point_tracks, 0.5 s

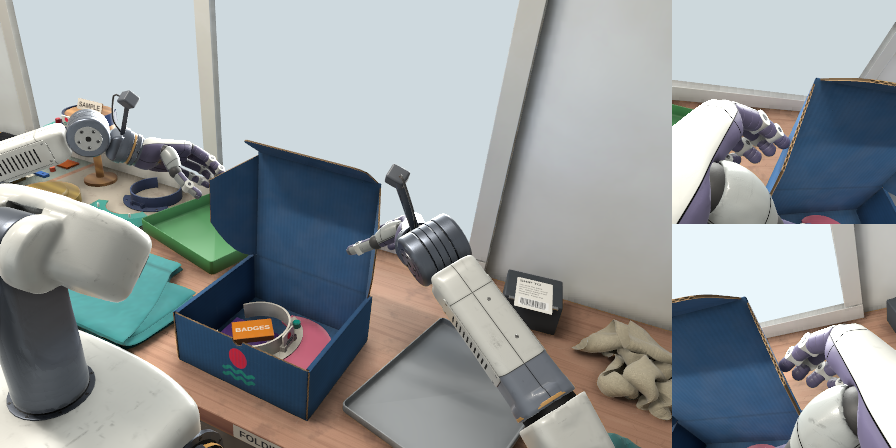R 58 26 872, -65 21 73, 66 -32 68, 71, tips 15 4 124, 21 89 126, 4 90 125, -12 89 122, -28 91 109. L -241 -77 1008, 72 69 3, -37 43 -83, 69, tips 15 -4 125, 21 -88 126, 4 -90 125, -13 -90 122, -27 -91 108. Camera 739, 6 -87 -48
0: (427.3, 223.2, 0.785)
1: (352.8, 248.6, 0.842)
2: (386.8, 229.5, 0.903)
3: (0.015, 0.004, 0.124)
4: (0.021, 0.089, 0.126)
5: (0.004, 0.090, 0.125)
6: (-0.012, 0.089, 0.122)
7: (-0.028, 0.091, 0.109)
10: (161.0, 138.3, 1.004)
11: (193.7, 191.2, 0.971)
12: (220.4, 174.1, 1.045)
13: (0.015, -0.004, 0.125)
14: (0.021, -0.088, 0.126)
15: (0.004, -0.090, 0.125)
16: (-0.013, -0.090, 0.122)
17: (-0.027, -0.091, 0.108)

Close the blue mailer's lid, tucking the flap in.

0: (478.2, 190.8, 0.816)
1: (406.5, 234.0, 0.840)
2: (417.9, 209.7, 0.915)
5: (0.004, 0.090, 0.126)
6: (-0.012, 0.090, 0.122)
10: (189.9, 109.1, 1.067)
11: (199.7, 165.4, 1.026)
12: (236.9, 154.3, 1.084)
13: (0.015, -0.004, 0.124)
14: (0.021, -0.089, 0.125)
15: (0.004, -0.089, 0.125)
17: (-0.028, -0.092, 0.108)
